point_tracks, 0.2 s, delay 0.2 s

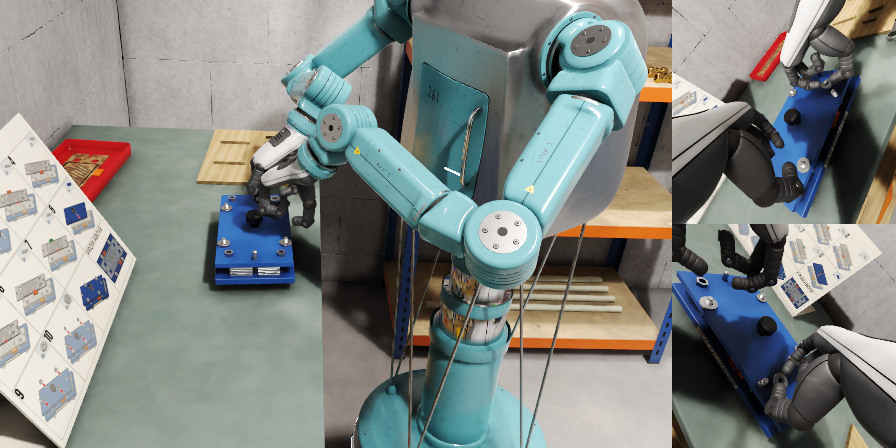R -114 -43 1235, -5 87 49, -91 16 -38, 7, tips 18 31 107, 18 62 109, 6 45 65. L -84 1 1104, -5 87 49, 91 24 -33, 13, tips 17 -27 107, 17 -67 108, 6 -44 74. Base. Camera 635, 5 -87 -49
0: (273.2, 138.7, 1.177)
1: (280.0, 198.4, 1.240)
2: (265.9, 200.7, 1.230)
3: (0.018, 0.031, 0.107)
4: (0.018, 0.062, 0.109)
5: (0.006, 0.045, 0.065)
10: (285.2, 156.5, 1.045)
11: (293.1, 226.1, 1.098)
12: (275.4, 221.4, 1.109)
13: (0.017, -0.027, 0.107)
14: (0.017, -0.067, 0.108)
15: (0.006, -0.044, 0.074)
base: (0.000, 0.000, 0.000)

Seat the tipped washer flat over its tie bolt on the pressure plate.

0: (280.9, 138.6, 1.167)
1: (286.6, 198.9, 1.230)
2: (274.1, 200.9, 1.221)
3: (0.018, 0.032, 0.105)
4: (0.019, 0.057, 0.107)
5: (0.006, 0.044, 0.067)
10: (285.1, 156.6, 1.045)
11: (293.0, 226.1, 1.098)
12: (275.5, 221.4, 1.109)
15: (0.006, -0.044, 0.073)
